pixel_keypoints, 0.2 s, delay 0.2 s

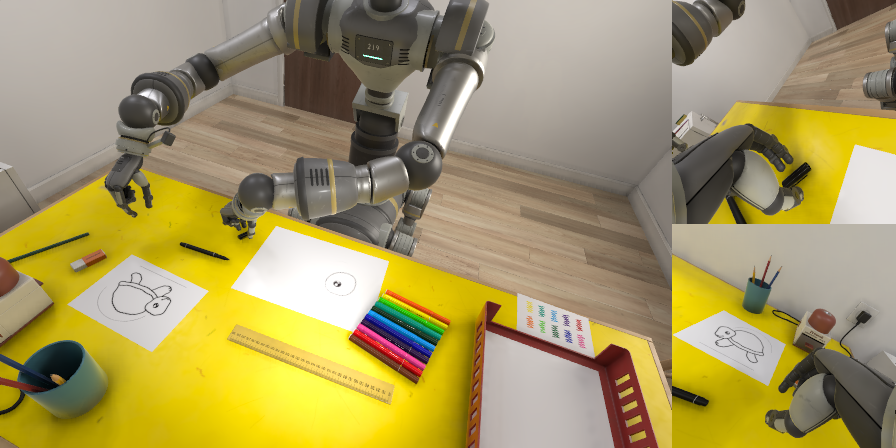R -428 -34 733, 12 81 58, -49 55 -67, 13, tips 12 21 105, 13 57 105, 5 37 62, -8 34 56, -18 33 50. L -216 14 800, -9 74 67, 67 55 -51, 26, tips 13 -20 104, 20 -59 105, 5 -58 105, -9 -34 55, -18 -33 50. Camera 1330, 9 -74 -67

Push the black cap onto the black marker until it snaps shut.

R278400500t500500500i500500500m500500500r500500500l500500500 L405453510414520509405504509t500499500i500500500m500500500r500500500l500500499
